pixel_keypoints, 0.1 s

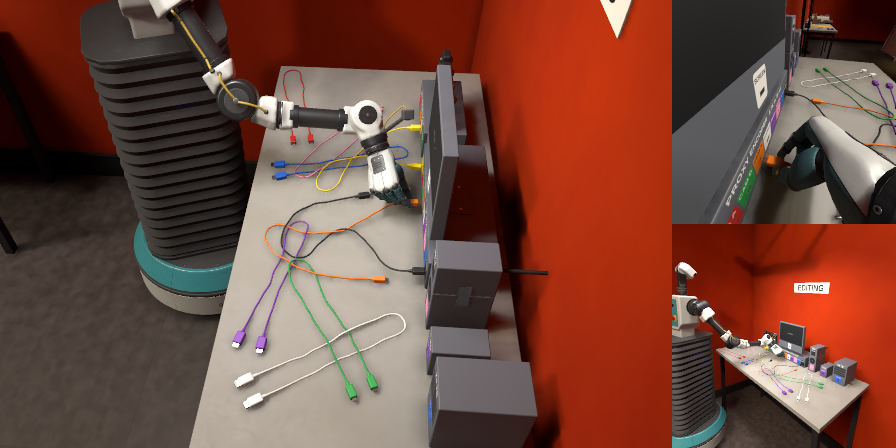R 173 -56 1484, 56 63 54, -17 72 -67, 4, tips 14 32 125, 17 57 126, 7 45 63, -10 43 56, -22 42 51. Base. Camera 1089, 0 -68 -73

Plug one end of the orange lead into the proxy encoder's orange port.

R546412501572459499571467502t502510498i501490497m500500501r500500500l500500500 B500500500
